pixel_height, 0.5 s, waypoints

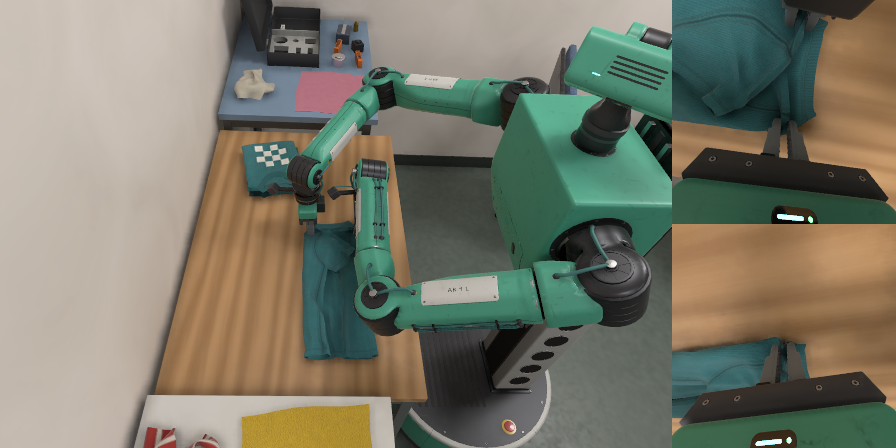R -21 983 817, 9 99 -6, -2 6 100, 10. L 112 983 823, -9 99 -5, 0 5 100, 10. Base. Camera 999, 4 76 65, 100 -5 0

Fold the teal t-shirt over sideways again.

R310230013500500500497 L356230015499500500497 B500500500
